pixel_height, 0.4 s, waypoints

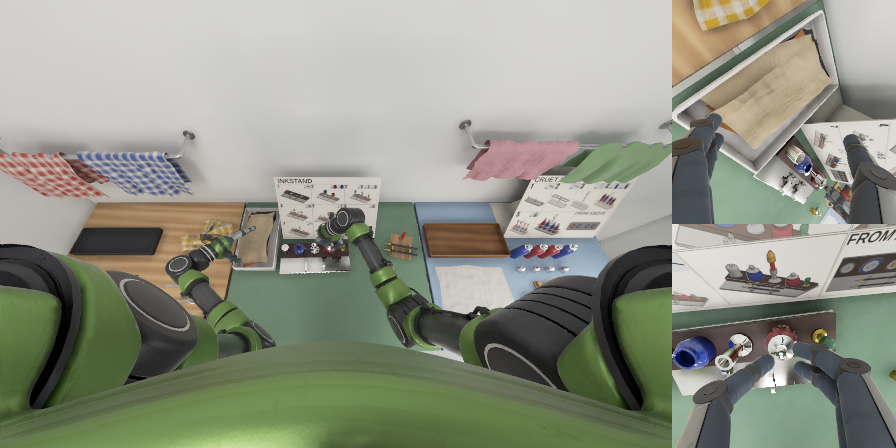R -23 870 354, 0 100 0, 100 0 0, 20, tips 0 -19 145, 12 18 147, -12 18 147. L -367 832 339, 32 83 46, 53 -56 64, 126, tips 0 75 145, 12 -74 147, -12 -74 147. Base. Head 0 63. Camera 959, 0 89 46, 100 0 0

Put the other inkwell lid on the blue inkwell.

R331243100500500500501t500499500i500500500m500500500 L243243127500500500500t500500500i500501500m500500500 B500500500
